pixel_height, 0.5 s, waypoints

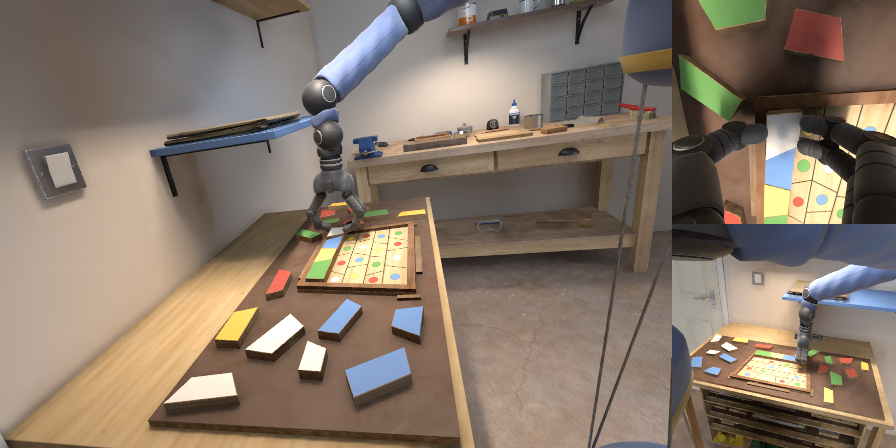R -50 341 939, -7 100 1, 98 7 -19, 35, tips 0 -30 159, 15 27 160, -15 27 160. Base. Camera 388, -5 32 94, 99 16 0

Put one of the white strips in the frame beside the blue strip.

R337232040500500500485t500507497i500494498m500494498 B500500500
